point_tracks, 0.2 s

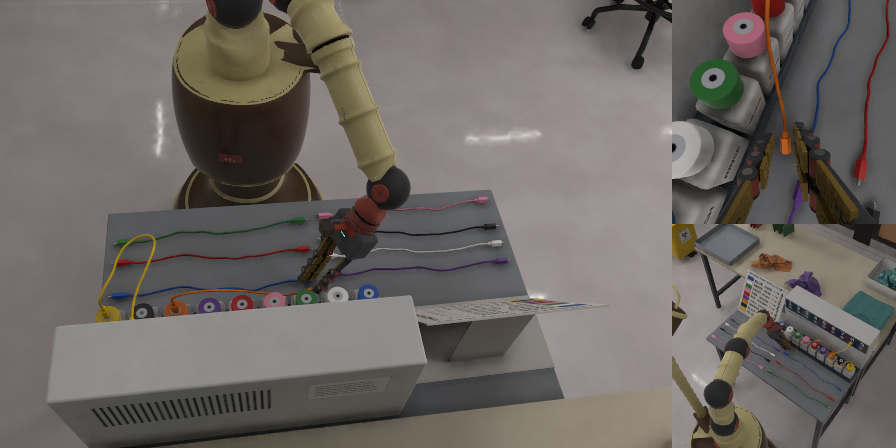R -45 119 1286, -52 67 53, -49 -74 46, 24. Base. Camera 1904, 8 -56 -82
0: (343.3, 242.3, 1.222)
1: (318.4, 288.0, 1.275)
2: (308.4, 271.5, 1.296)
base: (0.000, 0.000, 0.000)

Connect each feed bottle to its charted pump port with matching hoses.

0: (334.6, 250.9, 1.232)
1: (309.7, 296.2, 1.283)
2: (299.5, 278.6, 1.305)
